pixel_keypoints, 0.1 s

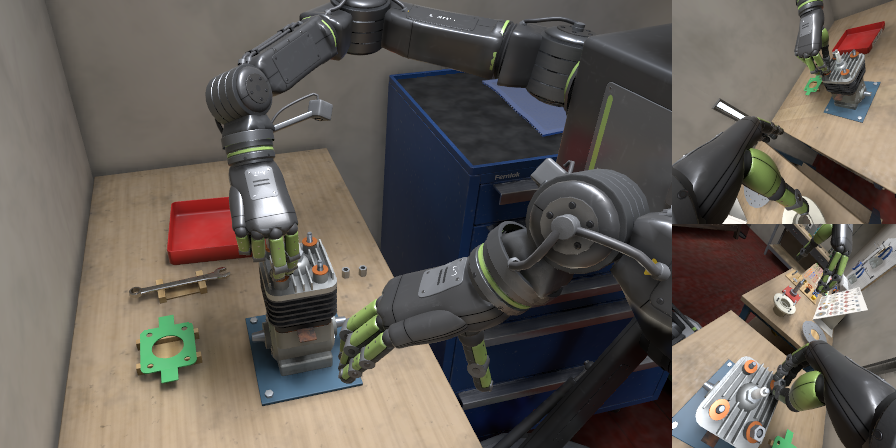R -75 52 797, -1 80 60, 32 57 -76, 4, tips 17 37 125, 24 56 126, 6 56 124, -10 42 56, -22 42 51. L 77 131 560, 1 82 57, 96 16 -23, 96, tips 15 12 123, 21 -106 124, 4 -106 125, -13 -107 122, -28 -104 102. Base. Camera 706, 0 -82 -57

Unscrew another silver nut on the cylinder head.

R435441505438553496447562505t499514495i498494498m500495498r500500500l501499501 L592559500 B500500500
